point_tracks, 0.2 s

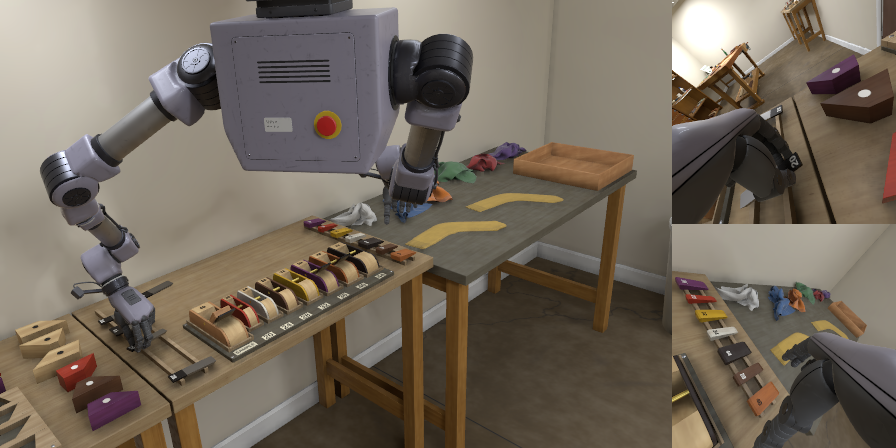R 171 -29 1805, 1 94 35, 38 -32 87, 96, tips 15 -12 123, 26 105 124, 5 106 125, -16 106 122, -40 102 103. L -488 294 1462, 4 93 37, -83 -18 53, 13, tips 13 -32 123, 22 -60 125, 5 -60 125, -12 -42 57, -27 -39 53. Base. Camera 1698, -6 -92 -39
0: (393.0, 175.0, 1.763)
1: (386.0, 219.5, 1.754)
2: (397.4, 207.6, 1.855)
3: (0.015, -0.012, 0.123)
4: (0.026, 0.105, 0.124)
5: (0.005, 0.106, 0.125)
6: (-0.016, 0.106, 0.122)
7: (-0.040, 0.102, 0.103)
10: (126.7, 300.3, 1.417)
11: (130.6, 341.5, 1.470)
12: (139.4, 345.4, 1.453)
13: (0.013, -0.032, 0.123)
14: (0.022, -0.060, 0.125)
15: (0.005, -0.060, 0.125)
16: (-0.012, -0.042, 0.057)
17: (-0.027, -0.039, 0.053)
base: (0.000, 0.000, 0.000)

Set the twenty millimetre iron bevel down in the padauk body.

0: (393.0, 174.9, 1.763)
1: (386.0, 219.5, 1.754)
2: (397.5, 207.5, 1.855)
10: (139.1, 287.3, 1.417)
11: (140.0, 331.2, 1.461)
12: (146.1, 333.3, 1.452)
13: (0.023, -0.080, 0.094)
14: (0.020, -0.033, 0.111)
15: (0.005, -0.035, 0.110)
16: (-0.012, -0.043, 0.056)
17: (-0.027, -0.039, 0.052)
